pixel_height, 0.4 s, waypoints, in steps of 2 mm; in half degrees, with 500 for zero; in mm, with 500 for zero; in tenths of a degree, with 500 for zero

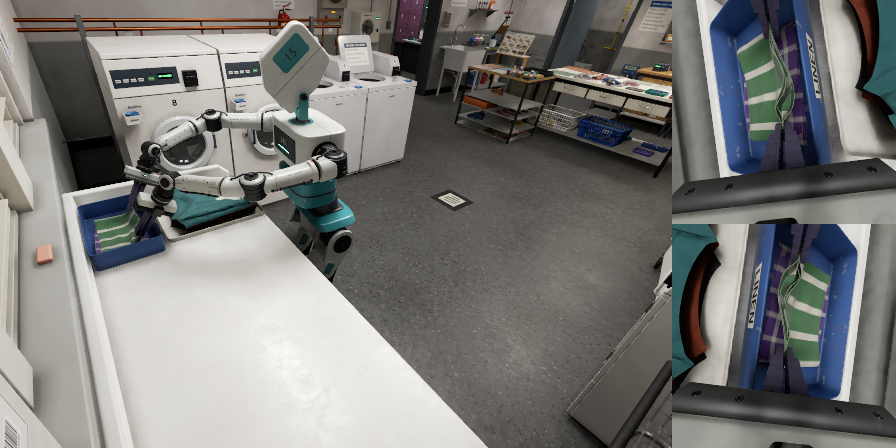R -795 824 1225, -29 81 -50, -69 -55 -48, 5. L -691 823 1074, -57 82 -11, 69 54 48, 5. Base. Camera 1731, 3 57 82, 100 -6 0

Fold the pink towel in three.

R130208453500499501517 L139231454500500500517 B500500500
